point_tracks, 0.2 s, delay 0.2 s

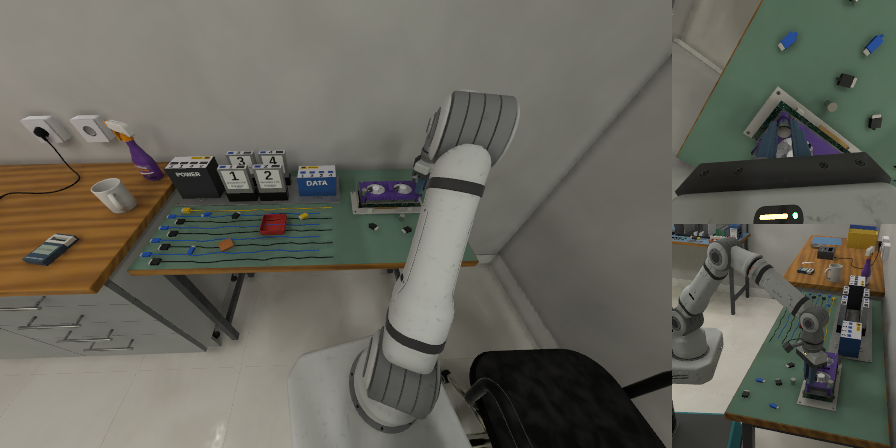R 305 -127 809, 0 69 72, -71 51 -49, 17. Camera 590, 0 -69 -72
0: (429.7, 158.0, 0.722)
1: (422.2, 185.7, 0.818)
2: (416.7, 190.1, 0.799)

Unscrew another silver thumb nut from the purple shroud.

0: (429.5, 157.8, 0.721)
1: (418.3, 185.9, 0.815)
2: (420.2, 189.4, 0.801)
